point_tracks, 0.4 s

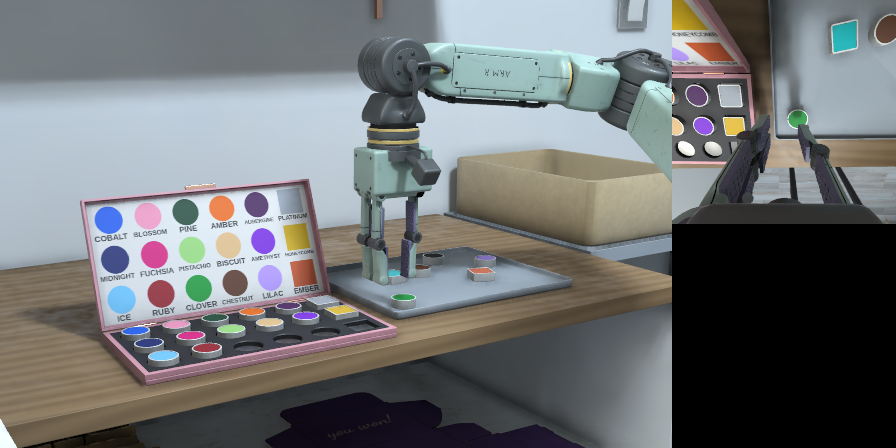R 70 51 1156, 0 98 20, 87 -10 48, 35. Base. Camera 345, -1 -98 -20
0: (391.8, 168.6, 1.132)
1: (371.9, 266.7, 1.143)
2: (409.5, 261.4, 1.169)
base: (0.000, 0.000, 0.000)

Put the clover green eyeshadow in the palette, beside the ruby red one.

0: (403.5, 180.2, 1.149)
1: (384.5, 276.9, 1.160)
2: (421.2, 271.1, 1.186)
